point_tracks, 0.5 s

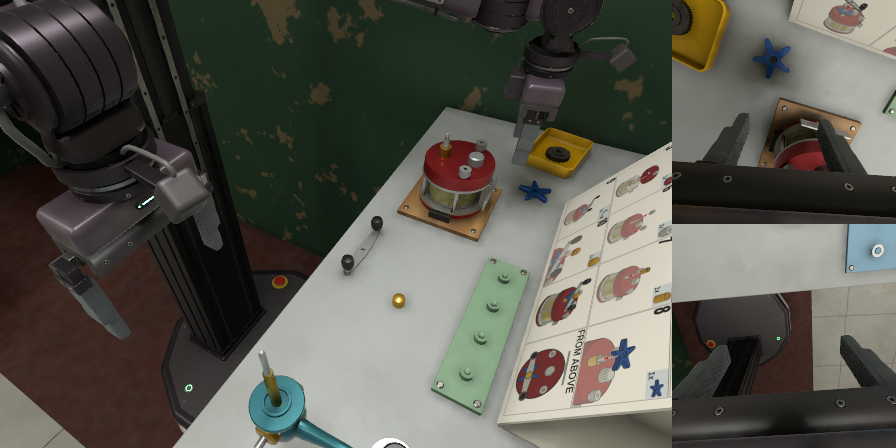R -162 51 400, 3 71 70, -51 61 -60, 110. L 294 -129 661, 2 71 70, -31 67 -67, 67. Base. Camera 489, -3 -71 -70
0: (117.1, 177.2, 0.316)
1: (213.1, 233.6, 0.439)
2: (109.6, 327.3, 0.361)
10: (544.9, 68.8, 0.577)
11: (519.5, 157.7, 0.632)
12: (520.4, 127.9, 0.691)
base: (0.000, 0.000, 0.000)

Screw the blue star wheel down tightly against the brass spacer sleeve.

0: (117.2, 177.3, 0.316)
1: (213.2, 233.8, 0.439)
2: (109.8, 327.5, 0.361)
10: (569.6, 103.3, 0.616)
11: (554.6, 184.8, 0.669)
12: (533.5, 153.3, 0.731)
